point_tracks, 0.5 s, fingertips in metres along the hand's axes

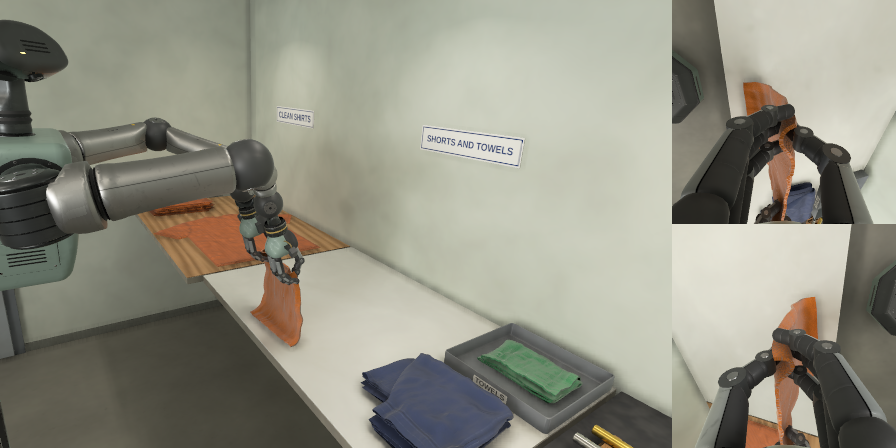R -127 151 1240, 21 88 43, -80 41 -44, 2, tips 0 -8 145, 23 -3 144, 0 12 149, -23 -1 145. L -230 100 1388, 20 87 45, 81 -41 42, 0, tips 0 9 145, 23 2 144, 0 -9 148, -23 0 145. Base. Camera 722, 5 -95 -30
0: (279.1, 239.8, 1.189)
1: (293.7, 274.2, 1.245)
2: (287.1, 277.8, 1.235)
3 thumb: (0.000, -0.008, 0.145)
4 index: (0.023, -0.003, 0.144)
5 middle: (0.000, 0.012, 0.149)
6 ring: (-0.023, -0.001, 0.145)
10: (252.2, 221.6, 1.334)
11: (265.8, 253.0, 1.392)
12: (260.2, 255.8, 1.384)
13 thumb: (0.000, 0.009, 0.145)
14 index: (0.023, 0.002, 0.144)
15 middle: (0.000, -0.009, 0.148)
16 ring: (-0.023, 0.000, 0.145)
base: (0.000, 0.000, 0.000)

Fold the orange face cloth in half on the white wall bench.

0: (291.0, 244.0, 1.214)
1: (305.0, 277.3, 1.271)
2: (299.3, 280.5, 1.262)
3 thumb: (0.000, 0.004, 0.140)
5 middle: (0.000, 0.000, 0.144)
6 ring: (-0.023, -0.003, 0.145)
10: (263.1, 225.5, 1.359)
11: (276.7, 255.7, 1.419)
12: (271.3, 258.6, 1.410)
13 thumb: (0.000, -0.002, 0.141)
15 middle: (0.000, 0.001, 0.144)
16 ring: (-0.023, 0.000, 0.144)
